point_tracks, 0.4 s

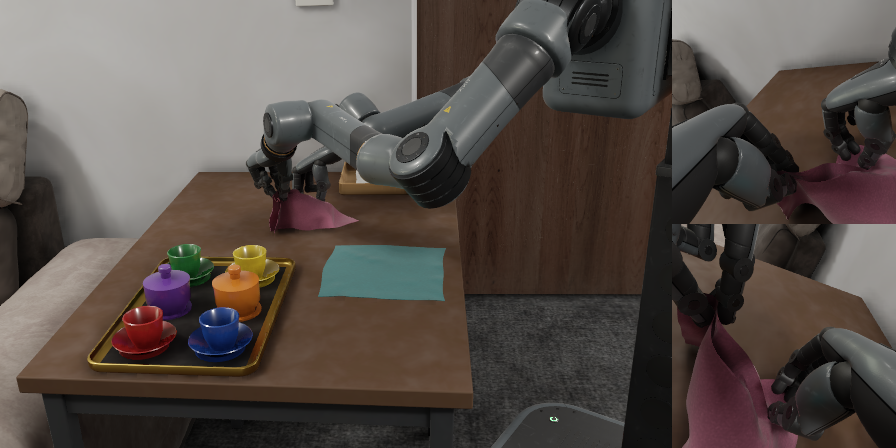R -52 -38 1579, 0 98 19, -86 -10 50, 8, tips 17 34 123, 25 59 124, 6 58 124, -13 40 67. L -110 -64 1485, 17 80 57, 67 33 -67, 0, tips 15 -39 123, 24 -52 125, 6 -56 122, -14 -43 56. Base. Camera 584, -4 -92 -38
0: (310.0, 148.3, 1.556)
1: (315.9, 205.5, 1.572)
2: (304.8, 204.4, 1.586)
3: (0.017, 0.034, 0.123)
4: (0.025, 0.059, 0.124)
5: (0.006, 0.058, 0.124)
6: (-0.013, 0.040, 0.067)
10: (266.3, 138.8, 1.417)
11: (283.1, 192.5, 1.479)
12: (276.9, 189.5, 1.492)
13: (0.015, -0.039, 0.123)
14: (0.024, -0.052, 0.125)
15: (0.006, -0.056, 0.122)
16: (-0.014, -0.043, 0.056)
base: (0.000, 0.000, 0.000)

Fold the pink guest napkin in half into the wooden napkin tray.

0: (305.3, 147.5, 1.574)
1: (311.5, 204.1, 1.589)
2: (300.1, 202.9, 1.604)
4: (0.025, 0.060, 0.124)
5: (0.006, 0.061, 0.125)
10: (266.2, 138.9, 1.417)
11: (283.0, 192.7, 1.479)
12: (276.8, 189.7, 1.492)
13: (0.020, -0.061, 0.114)
14: (0.023, -0.036, 0.118)
15: (0.006, -0.051, 0.120)
16: (-0.013, -0.043, 0.056)
